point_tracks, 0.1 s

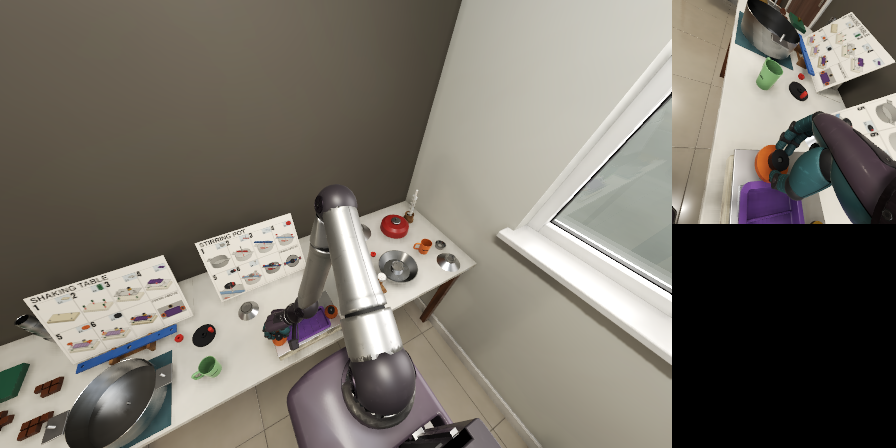R -211 410 827, -2 72 69, -100 -3 -1, 27, tips 15 26 124, 23 68 125, 6 69 125, -10 40 66, -21 39 59. Base. Camera 989, 0 -71 -71
0: (272.4, 320.3, 0.744)
1: (284.4, 334.2, 0.827)
2: (271.5, 333.9, 0.827)
3: (0.015, 0.026, 0.124)
4: (0.023, 0.068, 0.125)
5: (0.006, 0.069, 0.125)
6: (-0.010, 0.040, 0.066)
7: (-0.021, 0.039, 0.059)
base: (0.000, 0.000, 0.000)

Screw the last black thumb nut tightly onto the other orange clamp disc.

0: (272.5, 320.3, 0.743)
1: (283.8, 334.6, 0.825)
2: (272.1, 333.5, 0.827)
3: (0.015, 0.024, 0.124)
4: (0.023, 0.064, 0.125)
5: (0.006, 0.064, 0.125)
7: (-0.021, 0.039, 0.060)
